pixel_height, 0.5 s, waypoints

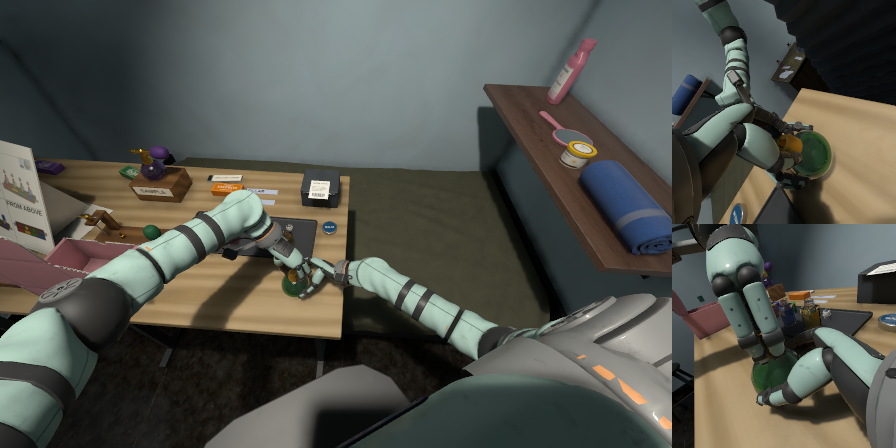R -90 626 319, -78 48 -39, -44 2 90, 62, tips 13 2 105, 18 75 105, 3 76 106. L -93 583 318, 1 100 1, -93 1 38, 21, tips 13 -22 104, 20 -56 105, 5 -56 105. Base. Head -24 48. Camera 653, 2 77 64, 100 -2 0

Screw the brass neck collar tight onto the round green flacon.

R295281027501500499485t502528497i499481499m500491500 L292273070499413501506t500503500i500497500m500498500 B500500500 E501500
